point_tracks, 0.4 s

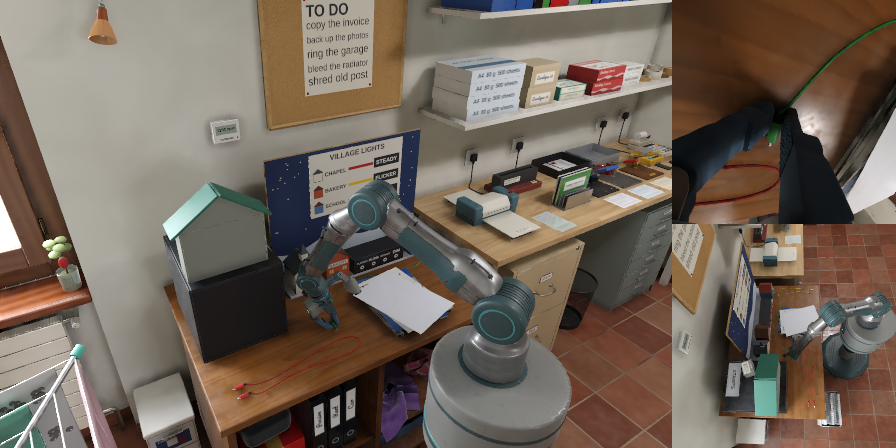R -7 339 1596, 30 72 63, 79 -56 26, 14. Base. Camera 1106, -1 -86 -50
0: (321.8, 299.6, 1.520)
1: (329.0, 323.8, 1.591)
2: (336.6, 317.8, 1.600)
base: (0.000, 0.000, 0.000)

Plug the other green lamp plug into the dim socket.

0: (321.7, 300.3, 1.522)
1: (329.9, 323.8, 1.594)
2: (336.2, 318.8, 1.601)
